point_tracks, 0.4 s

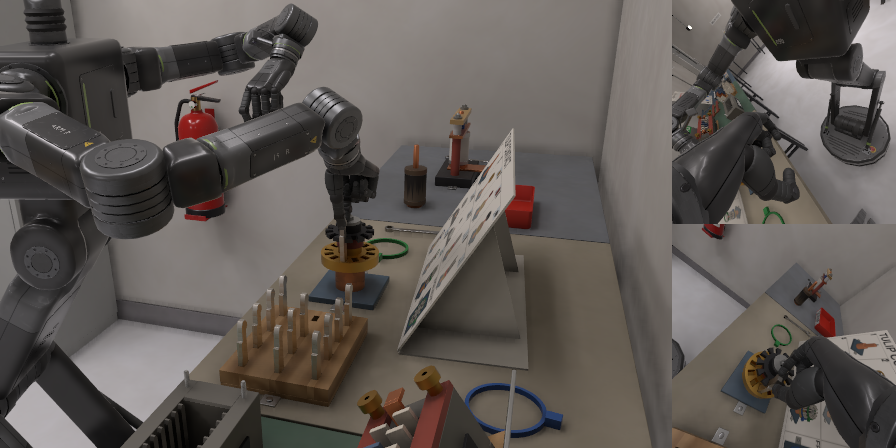R 14 -11 1079, 2 93 37, 31 -36 88, 7, tips 15 32 125, 16 62 126, 6 45 63, -10 43 56, -22 41 51. L -151 -205 1329, 1 93 35, 55 -30 78, 30, tips 16 -16 107, 16 -78 108, 6 -43 74, -10 -40 66, -21 -39 59. Base. Camera 1430, -1 -93 -36
0: (342.2, 148.1, 1.034)
1: (340.9, 219.5, 1.067)
2: (345.6, 214.0, 1.091)
3: (0.015, 0.032, 0.125)
4: (0.016, 0.062, 0.126)
5: (0.006, 0.045, 0.063)
6: (-0.010, 0.043, 0.056)
7: (-0.022, 0.041, 0.051)
10: (259.9, 66.4, 1.286)
11: (270.5, 122.9, 1.348)
12: (255.4, 127.2, 1.309)
13: (0.016, -0.016, 0.107)
14: (0.016, -0.078, 0.108)
15: (0.006, -0.043, 0.074)
16: (-0.010, -0.040, 0.066)
17: (-0.021, -0.039, 0.059)
base: (0.000, 0.000, 0.000)

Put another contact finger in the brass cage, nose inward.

0: (342.3, 147.8, 1.034)
1: (340.7, 219.6, 1.066)
2: (345.9, 213.4, 1.092)
3: (0.015, 0.030, 0.125)
4: (0.016, 0.063, 0.126)
5: (0.006, 0.044, 0.064)
6: (-0.010, 0.043, 0.057)
7: (-0.021, 0.041, 0.052)
10: (259.9, 66.4, 1.286)
11: (270.6, 122.9, 1.348)
12: (255.4, 127.3, 1.309)
15: (0.006, -0.043, 0.073)
17: (-0.021, -0.039, 0.060)
